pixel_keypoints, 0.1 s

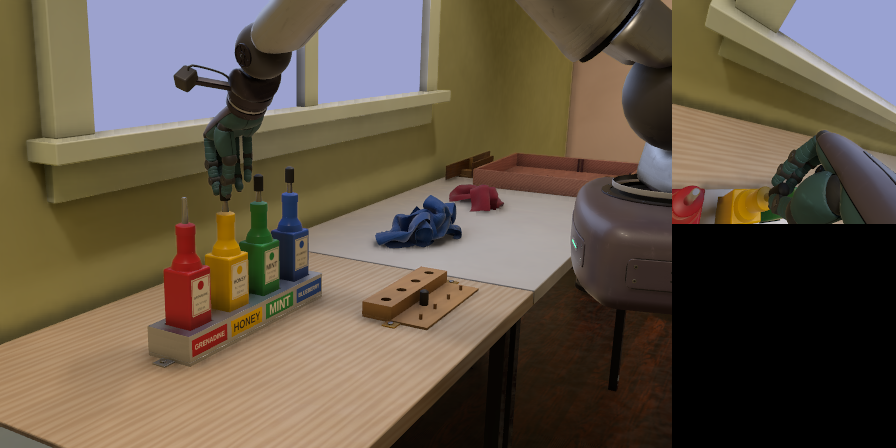R -172 -57 1162, -2 97 24, -51 -22 83, 7, tips 15 34 125, 21 56 126, 4 56 125, -13 50 122, -28 53 110. Base. Camera 458, 1 -97 -24

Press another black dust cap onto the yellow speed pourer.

R386323500392444498384439502t500496500i500504500m500504500r500505500l500505500 B500500500
